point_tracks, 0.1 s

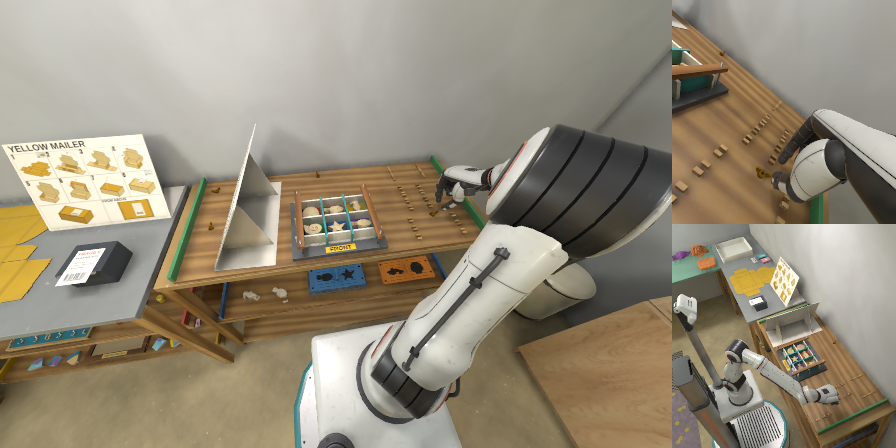R 387 -79 815, -4 56 82, -26 -80 54, 5, tips 21 48 176, 22 86 178, 9 62 106, -14 57 94, -31 56 84. Base. Camera 652, 0 -64 -77
0: (457.6, 177.1, 0.716)
1: (443.2, 203.9, 0.808)
2: (439.7, 198.8, 0.822)
3: (0.021, 0.048, 0.176)
4: (0.022, 0.086, 0.178)
5: (0.009, 0.062, 0.106)
6: (-0.014, 0.057, 0.094)
7: (-0.031, 0.056, 0.084)
base: (0.000, 0.000, 0.000)

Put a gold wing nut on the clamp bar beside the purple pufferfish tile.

0: (456.0, 179.9, 0.724)
1: (442.1, 206.1, 0.817)
2: (438.6, 200.9, 0.830)
3: (0.021, 0.047, 0.176)
4: (0.022, 0.085, 0.178)
7: (-0.030, 0.056, 0.084)
